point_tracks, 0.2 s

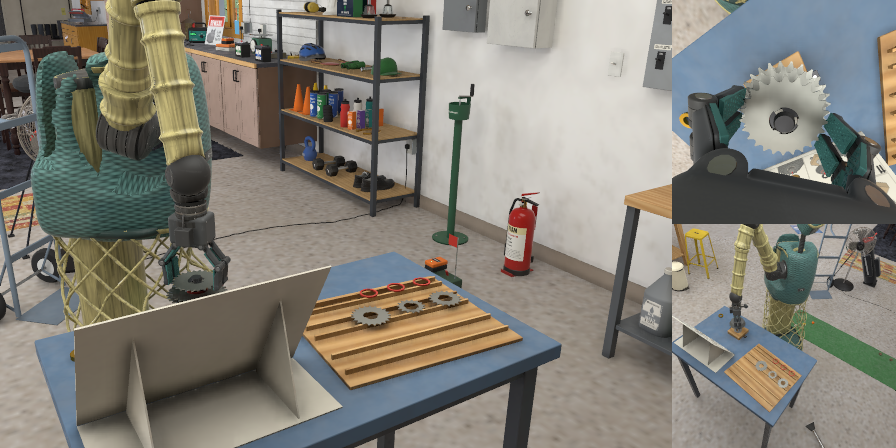R -293 117 1351, -1 94 35, 97 9 -21, 97. Base. Camera 716, 1 -94 -35
0: (191.1, 225.3, 1.309)
1: (169.3, 275.9, 1.363)
2: (221.2, 281.8, 1.339)
base: (0.000, 0.000, 0.000)

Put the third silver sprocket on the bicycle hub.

0: (191.9, 225.6, 1.310)
1: (172.2, 276.5, 1.363)
2: (219.6, 281.9, 1.340)
